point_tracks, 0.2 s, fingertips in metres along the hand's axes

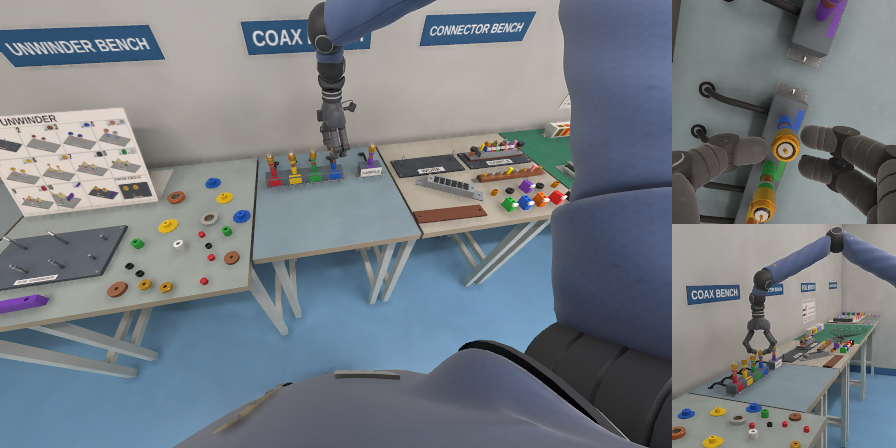R -11 -258 804, 1 65 76, 42 69 -59, 28, tips 0 -26 159, 15 24 160, -15 24 160. Base. Camera 562, 0 -64 -77
0: (331.3, 117.6, 0.713)
1: (329.2, 147.9, 0.818)
2: (334.7, 154.6, 0.790)
3 thumb: (0.000, -0.026, 0.159)
4 index: (0.015, 0.024, 0.160)
5 middle: (-0.015, 0.024, 0.160)
base: (0.000, 0.000, 0.000)

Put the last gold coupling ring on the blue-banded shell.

0: (331.2, 117.9, 0.712)
1: (326.7, 149.2, 0.814)
2: (337.1, 153.7, 0.794)
5 middle: (-0.015, 0.024, 0.161)
